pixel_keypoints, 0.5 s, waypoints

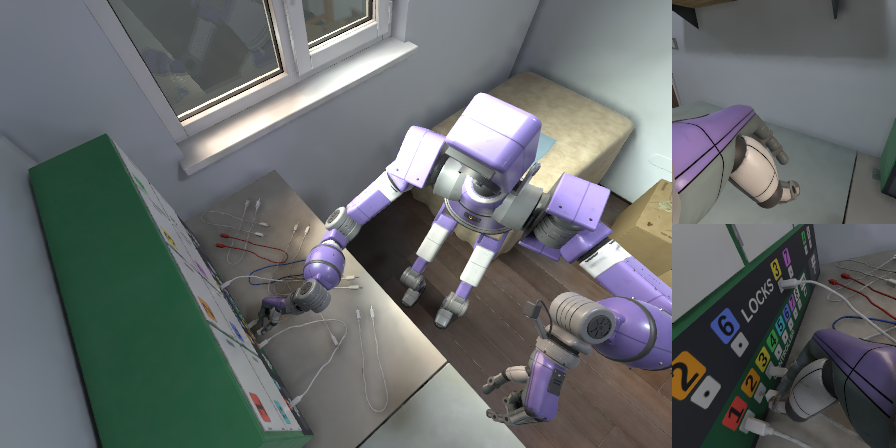R -217 310 959, -42 87 26, -66 -49 57, 0, tips 19 36 125, 16 57 125, 7 45 63, -10 43 56. L 290 332 600, -54 53 65, 11 -73 68, 13, tips 15 -27 124, 15 -67 125, 6 -44 74, -10 -40 66. Base. Camera 1006, -7 -54 -84

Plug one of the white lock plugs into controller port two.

R443602502430654502426647502t503534483i507468482m500500500r500499501 L715743500651745503655779496t500501500i500500500m500500499r500499500 B500500500
